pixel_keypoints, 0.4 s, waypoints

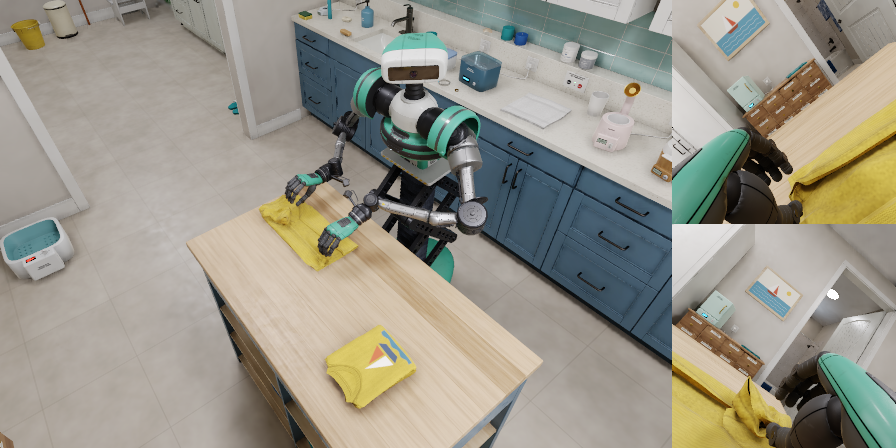R -157 -87 1743, -57 82 10, -52 -26 -82, 25, tips 15 27 124, 21 67 125, 4 67 125, -13 68 122, -27 70 109. L -30 86 1569, -33 83 45, 75 -5 66, 30, tips 15 -25 124, 21 -69 126, 4 -69 125, -12 -70 121, -28 -72 109. Base. Camera 1200, -5 -72 -69

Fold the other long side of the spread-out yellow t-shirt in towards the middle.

R460402462458445488447446485t500500500i500500500m500500500r500500500l500500500 L514468445516508459499509469t500500500i500500500m500500500r500500500l500500500
